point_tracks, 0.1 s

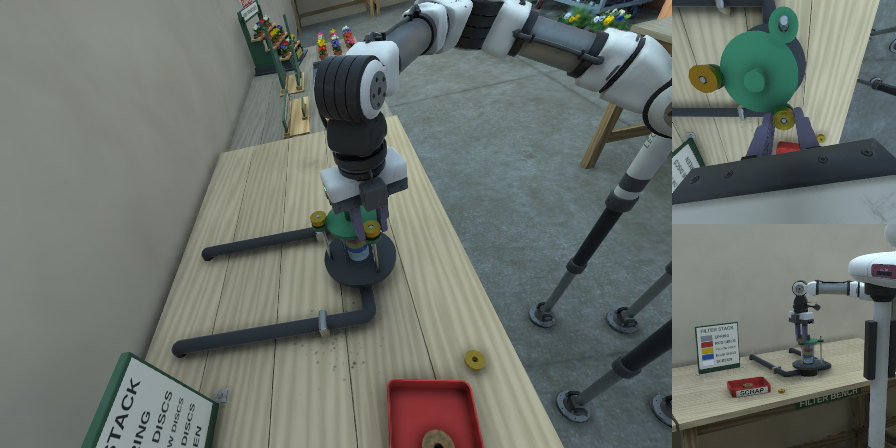R 57 5 488, 18 69 70, 94 -34 9, 28. Base. Camera 534, -19 -69 -70
0: (361.0, 165.2, 0.404)
1: (356.4, 231.0, 0.486)
2: (383.7, 221.0, 0.490)
base: (0.000, 0.000, 0.000)

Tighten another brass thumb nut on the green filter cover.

0: (361.0, 164.8, 0.404)
1: (363.4, 226.6, 0.490)
2: (375.6, 224.7, 0.488)
